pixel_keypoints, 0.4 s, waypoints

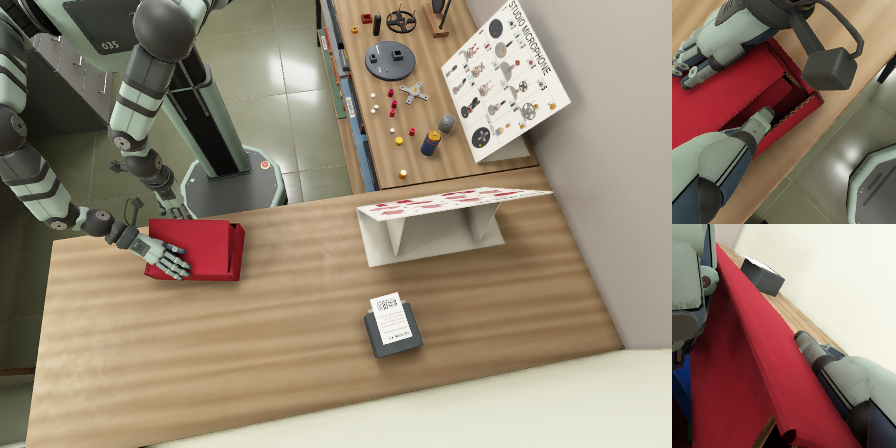R -443 82 934, 39 24 89, 70 55 -45, 24, tips 46 88 62, 23 121 81, 4 129 85, -15 122 81. L -439 -89 914, -14 -28 95, -14 -94 -30, 24, tips 47 -87 63, 22 -118 84, 3 -130 82, -14 -122 82. Base. Camera 1754, 2 -36 -93

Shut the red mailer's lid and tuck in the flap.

R307527525340535523349550517t504498501i500500500m500500501r500499500 L324456499338431500342459501t500500500i500498497m505495493r500500500 B500500500
